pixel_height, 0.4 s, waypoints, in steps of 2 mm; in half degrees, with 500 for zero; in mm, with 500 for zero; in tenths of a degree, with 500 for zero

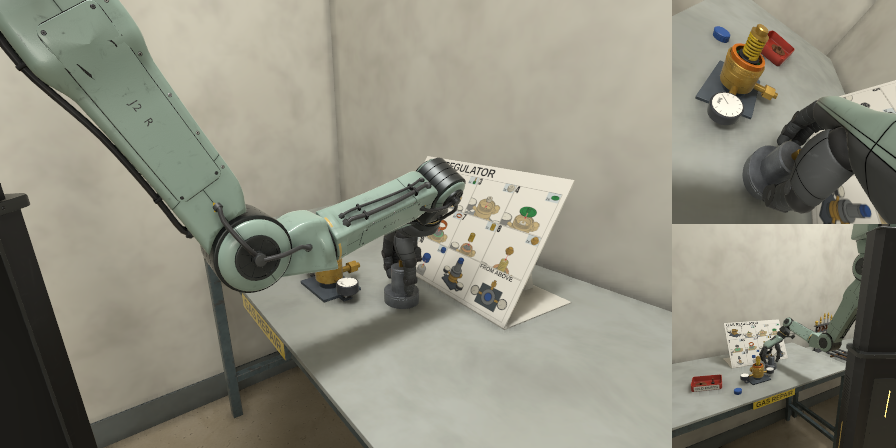R 119 380 766, 0 100 0, -22 0 98, 58, tips 19 17 149, 30 94 150, 8 95 150, -13 49 80. Base. Camera 1235, -2 31 95, 100 6 0

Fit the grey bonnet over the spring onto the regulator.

R400277427500500500471t500515500i500484500m500484500r500501500 B500500500
